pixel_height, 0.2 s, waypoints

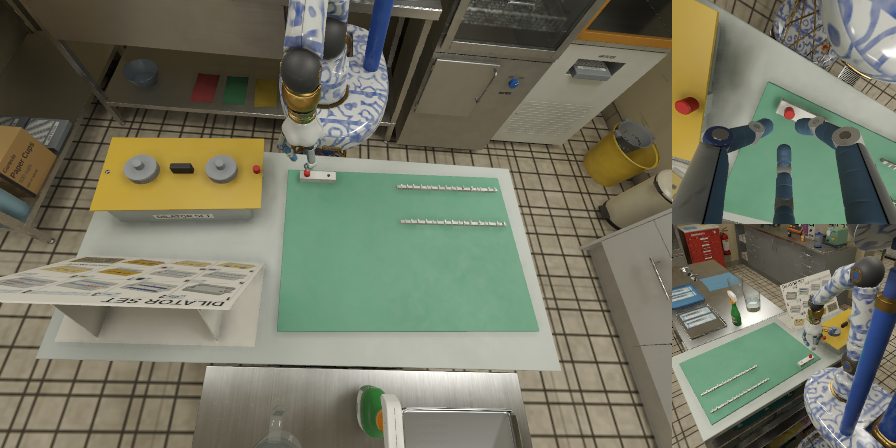R -31 627 470, 0 100 0, 100 0 -7, 30, tips 0 -23 146, 20 12 146, -20 12 147. Base. Camera 732, 7 91 42, 100 -8 0

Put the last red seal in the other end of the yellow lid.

R305161087500491499501t500500500i500500500m500500499 B500500500
